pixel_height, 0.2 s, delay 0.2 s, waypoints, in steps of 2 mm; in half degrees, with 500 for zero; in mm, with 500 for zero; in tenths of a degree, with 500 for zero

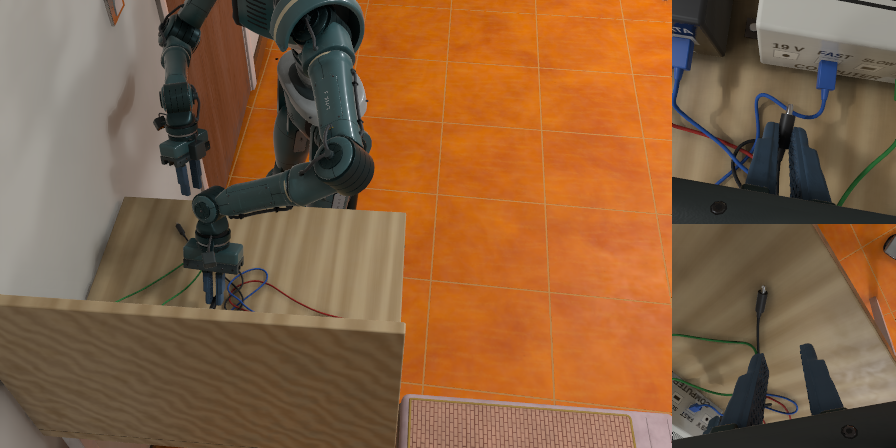R -354 1235 1139, 3 93 -36, 50 30 81, 29. L -279 1273 864, -7 90 -42, -98 1 18, 11. Base. Camera 2162, -2 77 64, 100 2 0

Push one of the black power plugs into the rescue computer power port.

R190186464500500500500 L215313435500490500489 B500500500
